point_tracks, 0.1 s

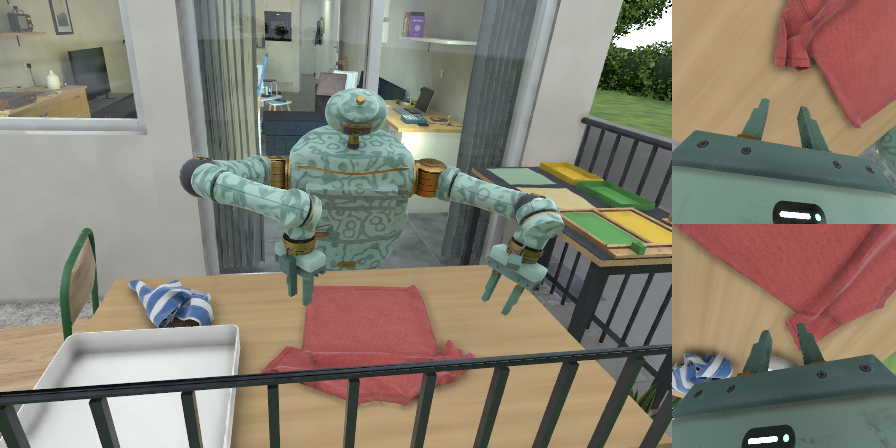R -81 159 923, -4 89 45, 74 33 -59, 36. L 361 176 926, -27 88 39, -63 -47 62, 41. Base. Camera 1461, 4 -90 -43
0: (298.7, 247.4, 0.869)
1: (290.5, 288.5, 0.940)
2: (307.7, 299.2, 0.907)
10: (519.3, 256.0, 0.879)
11: (484.2, 293.7, 0.945)
12: (507.7, 309.5, 0.907)
base: (0.000, 0.000, 0.000)

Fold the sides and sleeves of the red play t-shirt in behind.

0: (310.2, 243.9, 0.889)
1: (301.4, 284.7, 0.959)
2: (320.0, 294.0, 0.929)
10: (517.5, 258.2, 0.878)
11: (482.5, 296.7, 0.940)
12: (507.4, 311.6, 0.907)
